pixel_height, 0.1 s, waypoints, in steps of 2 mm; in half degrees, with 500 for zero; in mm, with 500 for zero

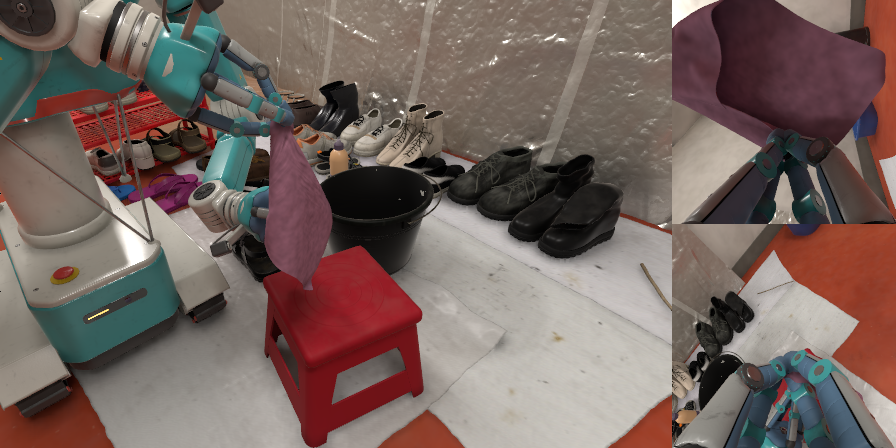R -62 148 419, 82 54 19, -47 83 -32, 0, tips 0 -3 124, 8 0 125, 0 9 126, -9 0 127. L -41 325 484, 80 -22 -56, -18 80 -58, 0, tips 0 5 125, 5 0 127, 0 -8 128, -8 0 128. Camera 740, -1 56 83, 100 2 0

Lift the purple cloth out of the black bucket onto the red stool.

R279157276499502500500t500514491i478500486m500476485r525500484 L339218202514527520500t500484490i474500486m500529484r530500484
